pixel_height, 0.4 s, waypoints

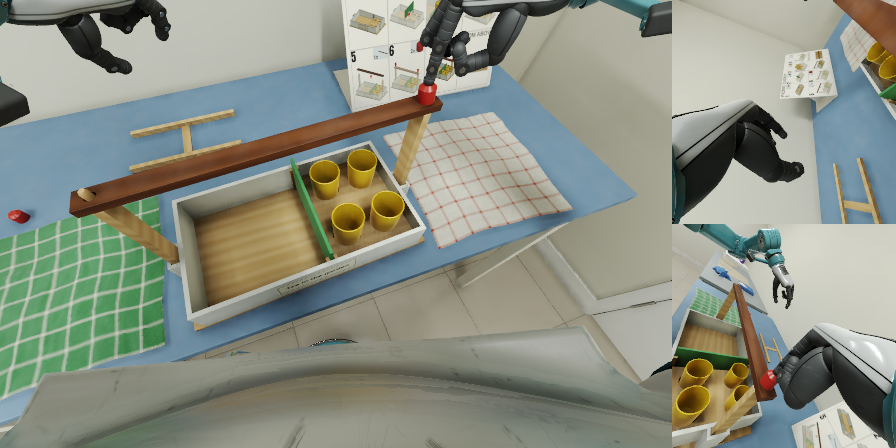R 126 208 329, -35 94 1, -91 -34 25, 0, tips 21 44 81, 17 49 125, 6 43 74. L -238 182 343, -18 83 52, -69 27 -67, 29, tips 15 -16 124, 15 -77 126, 7 -44 74. Base. Camera 493, 0 88 47, 100 0 0

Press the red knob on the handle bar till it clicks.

R430083273499500498500t500500500i501497499m500500500 L141046311500500500500t500500500i500500500m500500500 B500500500
